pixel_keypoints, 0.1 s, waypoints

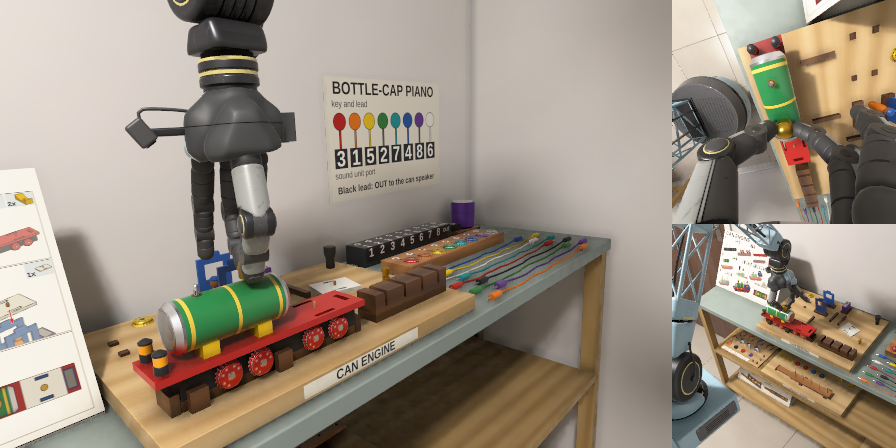R -97 36 492, 6 98 18, -42 -14 90, 18, tips 0 -21 174, 30 95 176, 0 20 178, -30 102 174. Camera 280, -6 -98 -19

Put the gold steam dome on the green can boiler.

R402384502409554516417545492t500524489i500500500m500460479r500507496
